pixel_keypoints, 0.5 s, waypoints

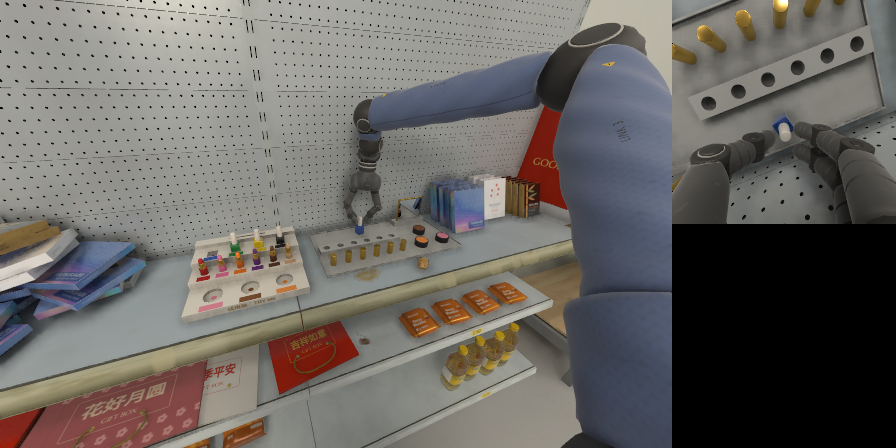R 93 -29 847, -7 89 46, -99 -11 6, 22, tips 0 -22 177, 15 21 178, -15 23 178. Base. Head -18 28. Camera 451, 0 -88 -47

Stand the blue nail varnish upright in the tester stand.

R528443502527489503520488502t500508500i500491500m500493500 B500500500
